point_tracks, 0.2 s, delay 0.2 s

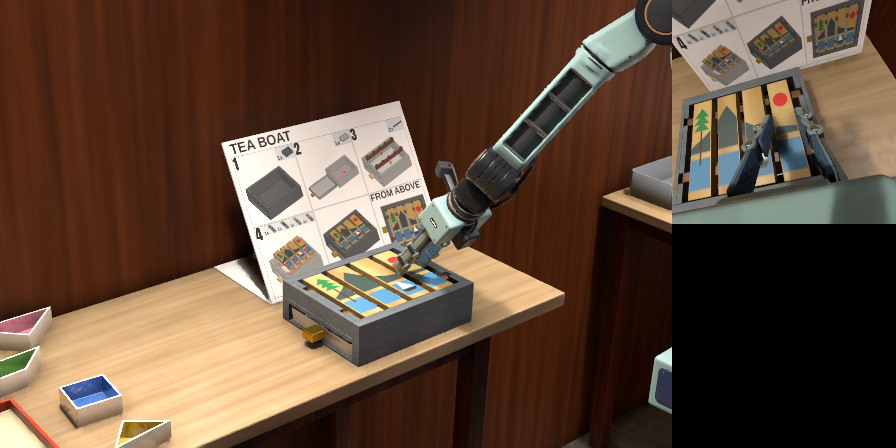R 136 63 1956, -39 51 77, 79 -25 56, 39. Base. Camera 943, 1 -91 -40
0: (445.0, 224.5, 1.863)
1: (400.4, 263.8, 1.939)
2: (425.5, 254.7, 1.972)
base: (0.000, 0.000, 0.000)

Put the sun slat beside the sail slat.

0: (445.1, 224.3, 1.864)
1: (398.2, 264.5, 1.937)
2: (427.7, 253.8, 1.975)
